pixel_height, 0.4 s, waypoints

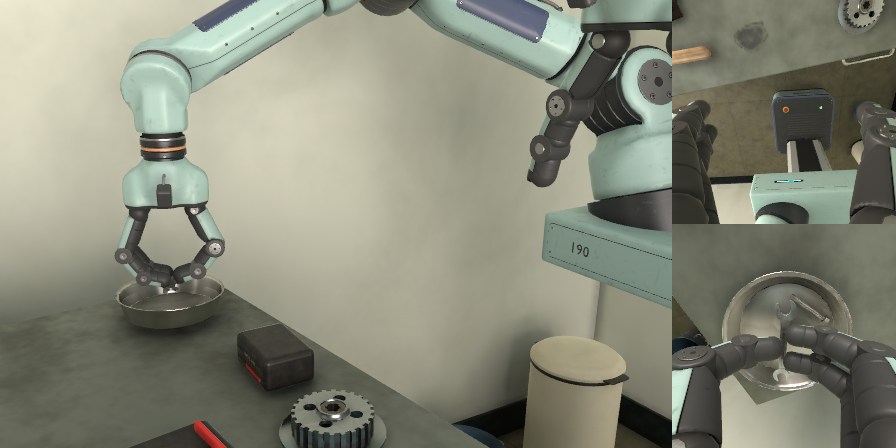R -230 330 875, 0 100 0, -99 0 -16, 0, tips 0 -13 159, 15 10 160, -15 10 161. L 228 106 492, 0 100 0, -49 0 87, 152, tips 0 92 177, 15 -91 178, -15 -91 178. Camera 387, 0 27 96, 100 0 0

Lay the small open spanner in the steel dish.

R171276058499520500499t500503498i500498499m500498498 L634183281
